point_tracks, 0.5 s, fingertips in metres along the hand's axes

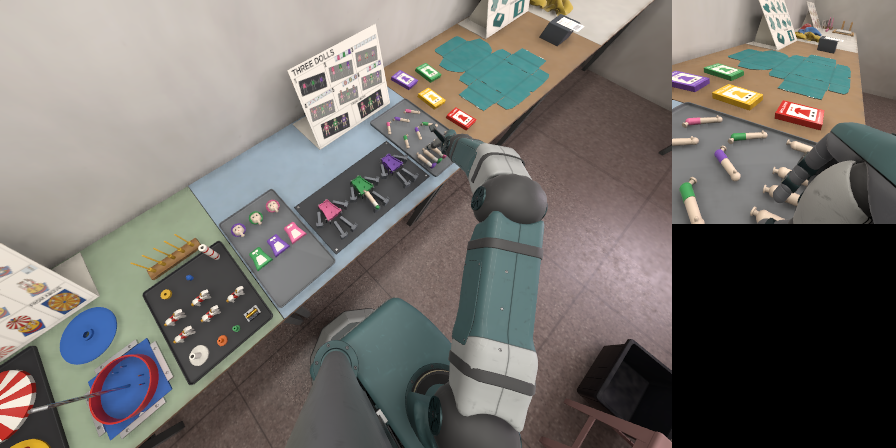R 360 -298 913, -35 -1 94, 77 -58 28, 9, tips 15 30 124, 15 64 125, 6 43 74. Base. Head 53 66. Camera 1601, 0 -41 -91
0: (456.5, 133.3, 0.801)
1: (427.8, 145.9, 0.909)
2: (432.8, 142.1, 0.918)
3 thumb: (0.015, 0.030, 0.124)
4 index: (0.015, 0.064, 0.125)
5 middle: (0.006, 0.043, 0.074)
base: (0.000, 0.000, 0.000)
head: (0.930, 1.151)

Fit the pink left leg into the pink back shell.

0: (456.5, 133.2, 0.801)
1: (427.8, 145.8, 0.909)
2: (432.8, 142.1, 0.918)
3 thumb: (0.016, 0.029, 0.125)
base: (0.132, 0.000, -0.001)
head: (0.929, 1.150)
